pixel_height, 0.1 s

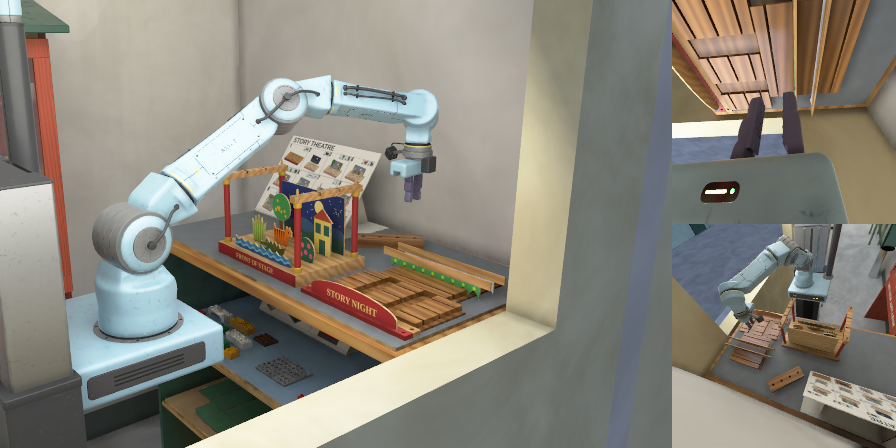R 191 380 1553, 0 100 0, 66 0 75, 22. Camera 603, 0 28 96, 100 -1 0

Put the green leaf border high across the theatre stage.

R426213180500510499500
